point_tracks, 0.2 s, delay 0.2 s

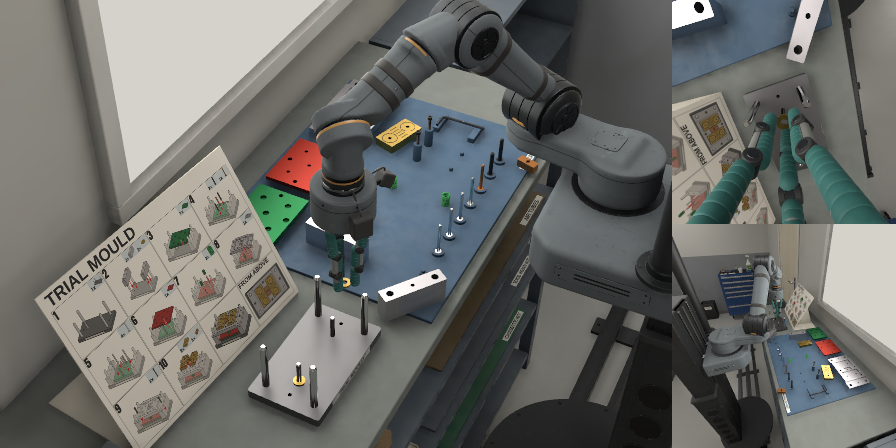R 14 86 1682, 2 74 67, 100 5 -7, 18. Base. Camera 1331, -1 -74 -67
0: (342.6, 221.3, 1.602)
1: (331.7, 276.1, 1.683)
2: (355.2, 277.3, 1.681)
base: (0.000, 0.000, 0.000)

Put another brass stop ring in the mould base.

0: (330.3, 252.3, 1.623)
1: (322.7, 305.2, 1.704)
2: (339.3, 306.1, 1.702)
